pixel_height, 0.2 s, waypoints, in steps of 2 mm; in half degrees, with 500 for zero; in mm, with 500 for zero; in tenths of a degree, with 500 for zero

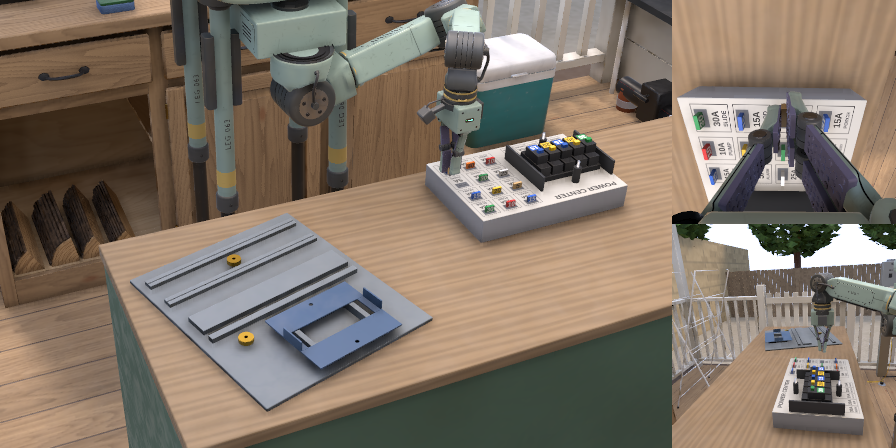R 249 1036 1730, 0 100 0, -42 0 91, 4. Base. Camera 2005, 1 56 83, 100 -2 0

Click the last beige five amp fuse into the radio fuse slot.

R462168477501502500496 B500500500
